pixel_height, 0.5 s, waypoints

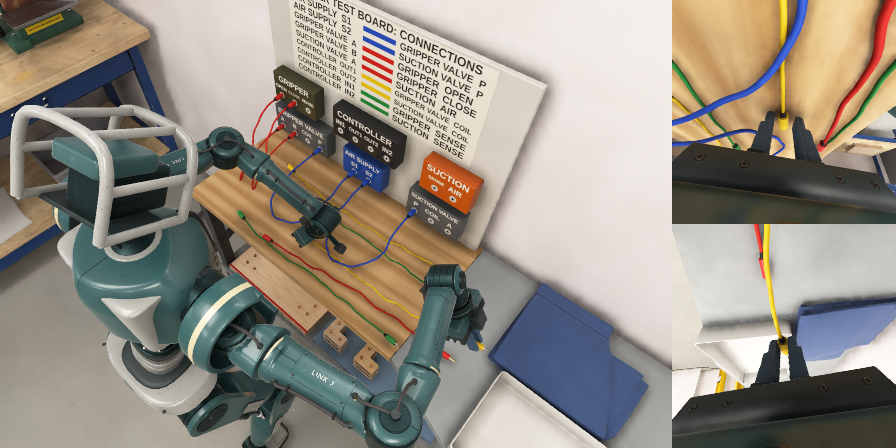R 294 972 391, 43 87 -26, 53 -1 85, 12. L -102 1089 759, -32 87 38, -77 0 -64, 26. Base. Camera 1105, -1 81 59, 100 1 0

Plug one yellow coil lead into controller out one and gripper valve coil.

R474341133500502500488 L304235017500500500474 B500500500
